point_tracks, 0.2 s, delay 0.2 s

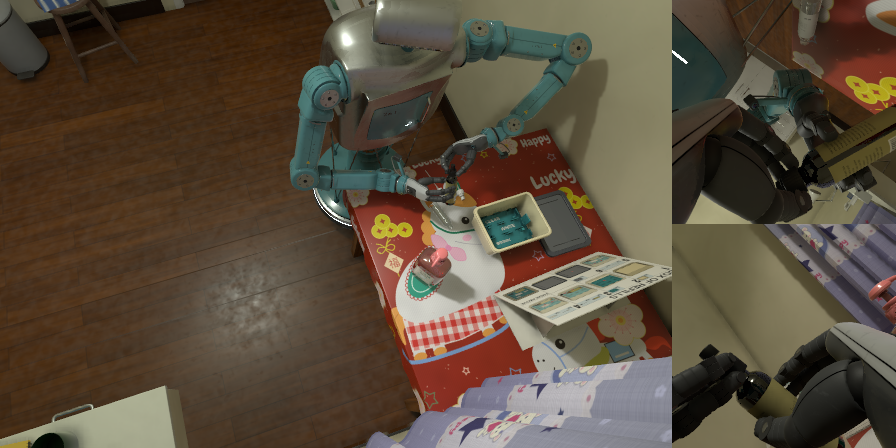R 364 -124 1365, 98 -18 -6, 8 69 -72, 30, tips 15 24 125, 21 68 126, 4 69 125. L 366 -167 1333, -48 83 -27, 82 32 -48, 22, tips 15 -26 125, 21 -63 126, 4 -63 125. Base. Camera 2061, 3 -38 -93
0: (411.3, 191.2, 1.372)
1: (446.4, 179.6, 1.383)
2: (450.6, 189.2, 1.347)
3: (0.015, 0.024, 0.125)
4: (0.021, 0.068, 0.126)
5: (0.004, 0.069, 0.125)
10: (467.1, 139.9, 1.365)
11: (458.1, 171.5, 1.323)
12: (445.5, 168.1, 1.343)
13: (0.015, -0.026, 0.125)
14: (0.021, -0.063, 0.126)
15: (0.004, -0.063, 0.125)
base: (0.000, 0.000, 0.000)

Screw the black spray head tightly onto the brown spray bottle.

0: (412.5, 194.1, 1.361)
1: (446.4, 181.3, 1.377)
2: (450.6, 187.7, 1.352)
3: (0.017, 0.045, 0.119)
4: (0.020, 0.053, 0.121)
5: (0.004, 0.064, 0.123)
10: (473.4, 141.8, 1.354)
11: (455.4, 171.2, 1.326)
12: (449.0, 168.6, 1.339)
13: (0.016, -0.045, 0.119)
14: (0.021, -0.054, 0.122)
15: (0.004, -0.058, 0.124)
